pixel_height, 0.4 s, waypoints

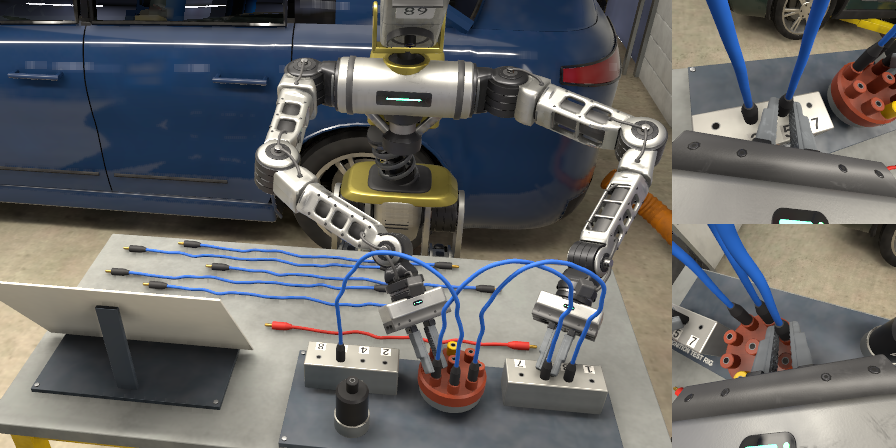R 165 855 807, 33 66 -67, -90 1 -43, 15. L 367 875 820, -42 60 -68, -85 0 53, 15. Base. Camera 970, 0 57 82, 100 0 0

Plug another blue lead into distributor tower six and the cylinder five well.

R433363114499500500515 L547365095500500500515
